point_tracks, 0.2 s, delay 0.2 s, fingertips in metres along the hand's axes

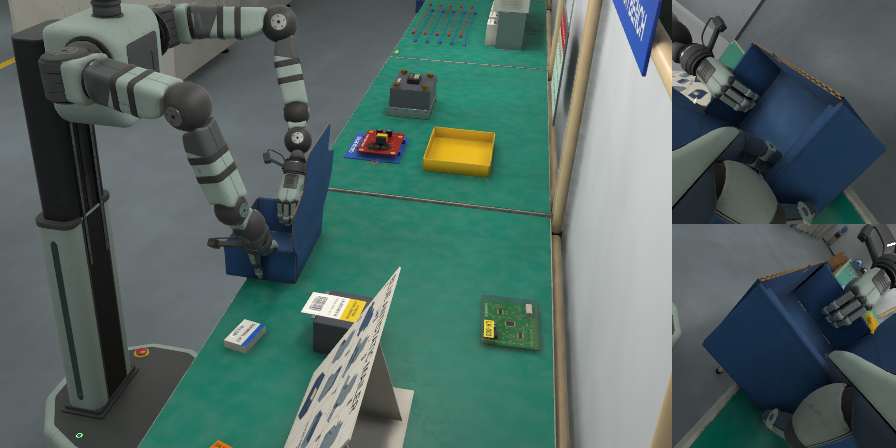R -170 114 1746, 0 88 47, 23 -46 86, 3, tips 13 32 103, 18 48 104, 3 49 104, -10 49 101. L -125 -12 1937, 0 87 50, 17 -49 86, 22, tips 13 -17 104, 18 -51 105, 4 -53 104, -11 -56 102. Base. Camera 940, 2 -88 -47
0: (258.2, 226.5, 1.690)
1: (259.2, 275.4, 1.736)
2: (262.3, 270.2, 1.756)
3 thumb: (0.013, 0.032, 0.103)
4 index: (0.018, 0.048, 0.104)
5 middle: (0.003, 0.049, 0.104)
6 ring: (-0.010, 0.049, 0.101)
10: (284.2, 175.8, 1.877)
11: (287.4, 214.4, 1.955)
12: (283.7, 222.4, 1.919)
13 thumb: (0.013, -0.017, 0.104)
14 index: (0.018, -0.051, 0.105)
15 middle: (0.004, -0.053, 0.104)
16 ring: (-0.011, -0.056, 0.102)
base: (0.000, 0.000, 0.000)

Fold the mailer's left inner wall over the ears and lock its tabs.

0: (257.5, 231.1, 1.692)
1: (258.2, 279.3, 1.740)
2: (260.9, 274.8, 1.757)
3 thumb: (0.017, 0.060, 0.087)
4 index: (0.016, 0.030, 0.096)
5 middle: (0.004, 0.042, 0.100)
6 ring: (-0.010, 0.047, 0.100)
10: (285.4, 175.7, 1.885)
11: (287.4, 216.5, 1.953)
12: (285.3, 221.0, 1.931)
13 thumb: (0.015, -0.039, 0.098)
14 index: (0.017, -0.041, 0.101)
15 middle: (0.004, -0.048, 0.103)
16 ring: (-0.010, -0.053, 0.101)
